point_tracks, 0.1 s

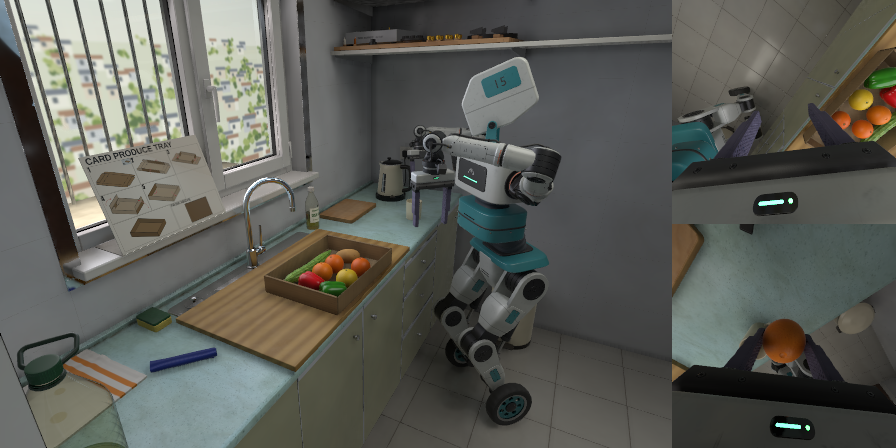R 451 -227 2145, 6 98 17, 98 -9 16, 71. L 308 -9 1324, 3 93 37, -98 11 -19, 89. Base. Camera 761, -3 -93 -37
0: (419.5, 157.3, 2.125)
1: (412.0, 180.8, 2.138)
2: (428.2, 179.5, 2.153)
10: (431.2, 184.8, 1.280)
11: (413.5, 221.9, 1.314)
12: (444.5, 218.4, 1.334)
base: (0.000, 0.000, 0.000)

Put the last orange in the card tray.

0: (416.0, 159.0, 2.071)
1: (408.9, 183.1, 2.082)
2: (424.8, 181.8, 2.096)
10: (431.2, 184.8, 1.280)
11: (413.5, 222.0, 1.314)
12: (444.4, 218.4, 1.334)
